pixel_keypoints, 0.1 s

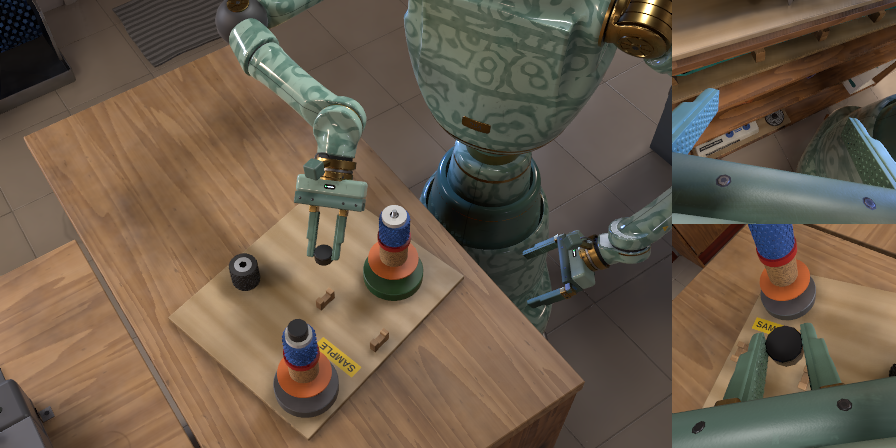R -20 44 1399, -13 99 7, -98 -14 14, 30. L 396 108 1718, -75 37 54, 6 -78 63, 110. Base. Camera 2196, -4 -60 -80

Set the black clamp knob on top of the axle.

R517406493526516494501515492 L748547500
